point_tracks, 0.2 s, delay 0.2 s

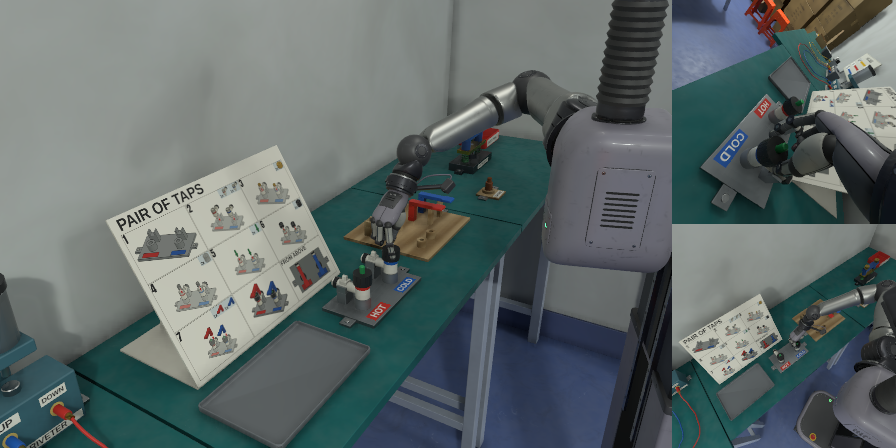R 109 50 1175, 1 90 43, -62 34 -71, 10, tips -2 23 105, 28 54 106, 6 37 58, -8 36 51. Base. Camera 639, -3 -90 -43
0: (390.9, 192.8, 1.124)
1: (393.4, 245.3, 1.186)
2: (385.1, 250.9, 1.164)
3: (-0.002, 0.023, 0.105)
4: (0.028, 0.054, 0.106)
5: (0.006, 0.037, 0.058)
6: (-0.008, 0.036, 0.051)
base: (0.000, 0.000, 0.000)

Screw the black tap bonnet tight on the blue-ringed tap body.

0: (391.0, 192.8, 1.124)
1: (392.0, 246.2, 1.182)
2: (386.5, 249.9, 1.168)
3: (0.012, 0.028, 0.103)
4: (0.018, 0.049, 0.103)
